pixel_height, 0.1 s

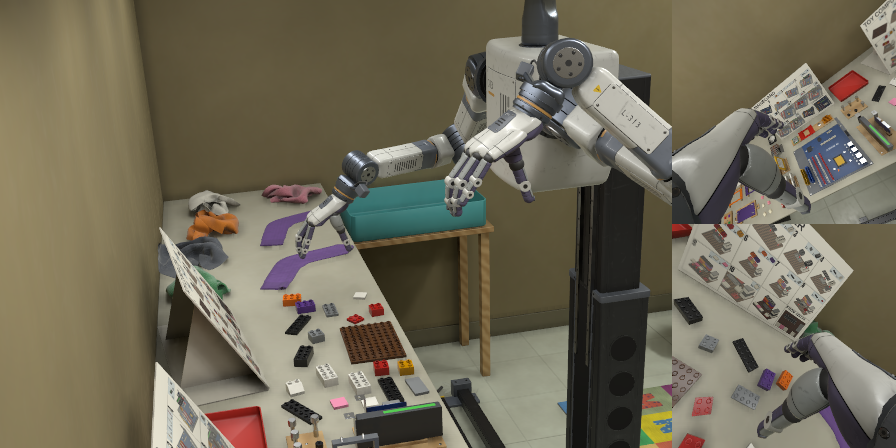R -80 775 1970, 0 100 0, -98 0 -19, 96, tips 15 -12 123, 21 106 124, 4 106 125, -13 107 122, -28 104 102. L 203 411 1206, 0 100 0, 99 0 17, 96, tips 15 12 123, 21 -106 124, 4 -106 125, -13 -107 122, -28 -104 102. Base. Camera 948, -2 34 94, 100 7 0

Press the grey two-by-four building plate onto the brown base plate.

R324249173500500500500t500500500i498500500m500485500r500492501l500499501 B500500500
